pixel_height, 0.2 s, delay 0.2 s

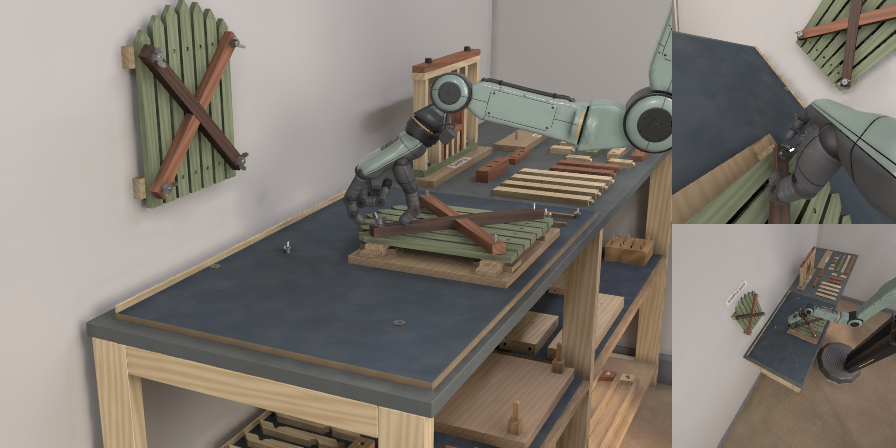R 74 495 1621, 0 100 0, -100 0 7, 38, tips 19 17 140, 19 96 142, 8 52 89, -13 48 80. Base. Camera 580, -1 29 96, 100 2 0

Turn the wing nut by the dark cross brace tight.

R386221084500500500501t501498500i501500500m499500499r500500500
